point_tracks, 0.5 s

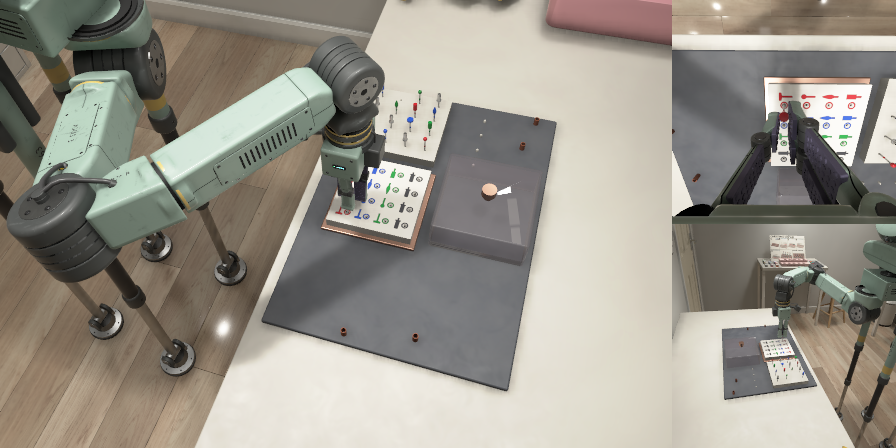R 22 -43 949, 4 54 84, 31 -80 51, 9. Base. Camera 1628, -6 -55 -83
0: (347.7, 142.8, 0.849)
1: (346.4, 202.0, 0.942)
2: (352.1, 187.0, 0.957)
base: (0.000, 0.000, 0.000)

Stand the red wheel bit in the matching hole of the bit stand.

0: (348.4, 149.5, 0.861)
1: (348.0, 204.9, 0.957)
2: (351.9, 194.6, 0.967)
